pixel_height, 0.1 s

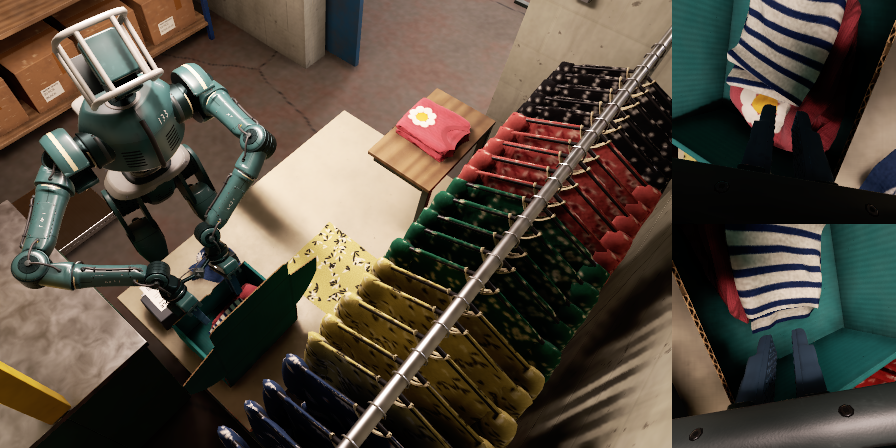R -352 1388 548, 45 85 -25, 64 -51 -58, 16. L -268 1389 647, 31 86 -41, -65 50 57, 16. Base. Camera 1501, 2 84 54, 100 -3 0

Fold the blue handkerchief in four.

R197313134499500501500 L232282132 B500500500
